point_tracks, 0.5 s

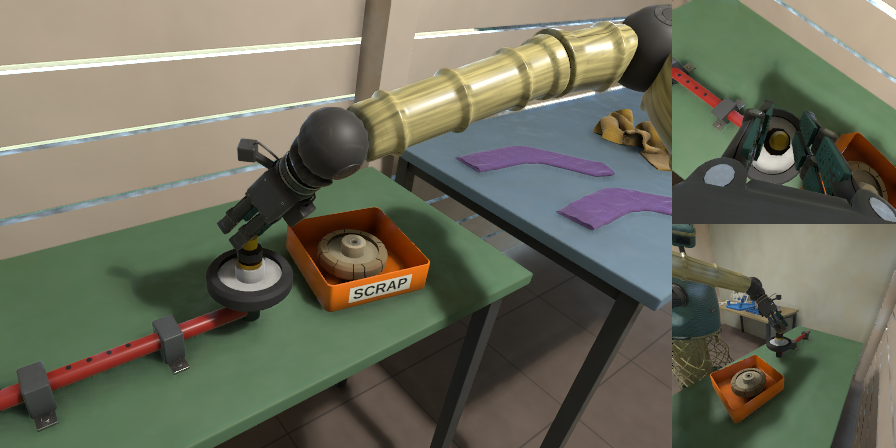R -140 1 773, -59 43 68, 54 -42 73, 36. Camera 628, 9 -83 -54
0: (284.8, 186.1, 0.691)
1: (231.1, 231.4, 0.753)
2: (255.7, 216.2, 0.794)

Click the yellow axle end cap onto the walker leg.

0: (285.8, 178.0, 0.684)
1: (230.9, 225.0, 0.745)
2: (257.2, 209.1, 0.788)
